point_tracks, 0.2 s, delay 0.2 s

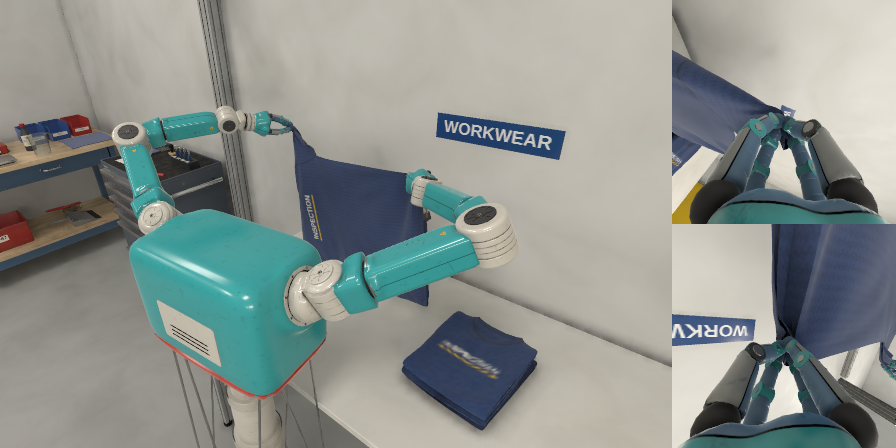R 242 -131 1220, 9 -25 96, -83 -55 -6, 1, tips 0 -4 123, 7 0 128, 0 10 126, -6 0 127. L -167 -341 1436, 87 -2 50, -33 -78 53, 0, tips 0 4 123, 7 0 125, 0 -9 126, -7 0 127. Base. Camera 1014, -4 -88 -48
0: (421.2, 185.3, 1.104)
1: (419.6, 180.8, 1.221)
2: (413.9, 176.9, 1.219)
3: (0.000, -0.004, 0.123)
4: (0.007, 0.000, 0.128)
5: (0.000, 0.010, 0.126)
6: (-0.006, 0.000, 0.127)
10: (253.8, 121.8, 1.376)
11: (286.3, 123.4, 1.441)
12: (287.8, 127.1, 1.431)
13: (0.000, 0.004, 0.123)
14: (0.007, 0.000, 0.125)
15: (0.000, -0.009, 0.126)
16: (-0.007, 0.000, 0.127)
base: (0.000, 0.000, 0.000)

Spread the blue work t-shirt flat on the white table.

0: (418.0, 204.3, 1.079)
1: (409.8, 200.9, 1.198)
2: (404.5, 196.9, 1.195)
3: (0.000, 0.019, 0.105)
4: (-0.035, 0.000, 0.094)
5: (0.000, -0.028, 0.093)
6: (0.034, 0.000, 0.094)
10: (241.7, 134.6, 1.364)
11: (276.2, 140.0, 1.420)
12: (277.0, 143.2, 1.406)
13: (0.000, -0.021, 0.105)
14: (-0.028, 0.000, 0.094)
15: (0.000, 0.029, 0.094)
16: (0.031, 0.000, 0.094)
